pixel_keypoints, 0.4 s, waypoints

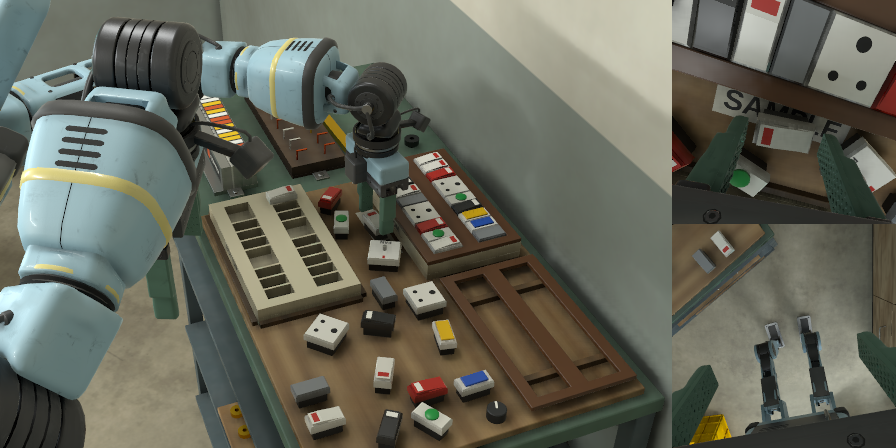R -147 36 907, 2 79 61, -7 61 -79, 110. L 61 -15 1479, 1 80 60, 44 53 -72, 56. Base. Camera 934, -2 -80 -60

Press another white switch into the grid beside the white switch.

R327396500 L539392503
